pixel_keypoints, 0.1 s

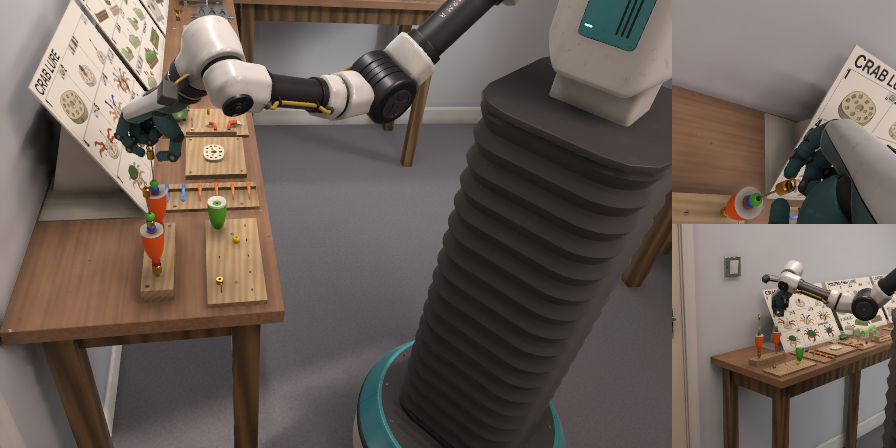R -293 -103 899, -10 78 61, -97 -22 13, 10, tips 18 30 106, 17 65 108, 6 43 74, -10 40 66, -21 40 59. Base. Camera 691, 10 -78 -62

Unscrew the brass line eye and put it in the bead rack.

R310300498324410492312397506t500499501i500500500m500500500r500500500l500499501 B500500500
